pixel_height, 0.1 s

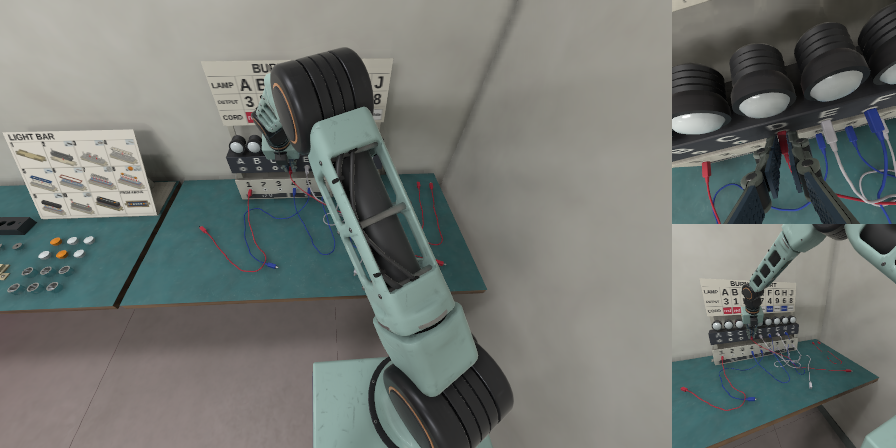R -158 535 702, -2 87 50, 100 0 5, 11. Camera 708, 0 77 64, 100 0 0

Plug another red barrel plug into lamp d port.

R289166174500500499519
